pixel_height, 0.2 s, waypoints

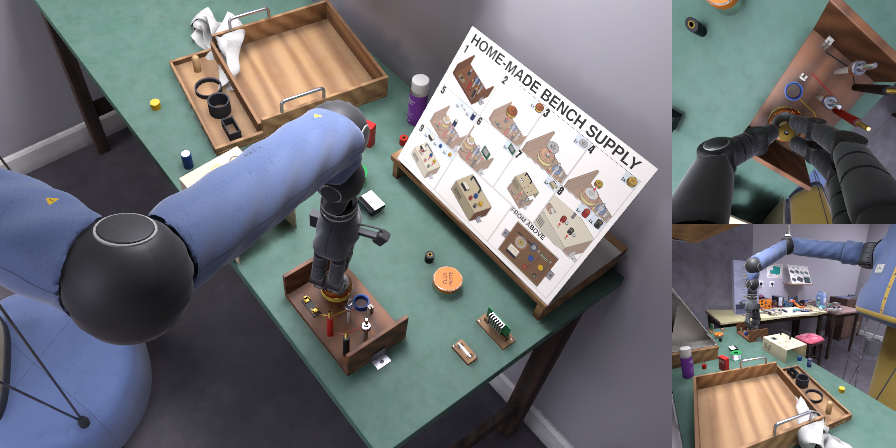R 2 1083 693, -1 100 0, -39 0 -92, 13, tips 0 -18 176, 15 16 178, -15 18 178. Base. Camera 1159, 0 80 59, 100 0 0

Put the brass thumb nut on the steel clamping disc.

R337272074499551500487t500504499i500497499m500496499 B500500500
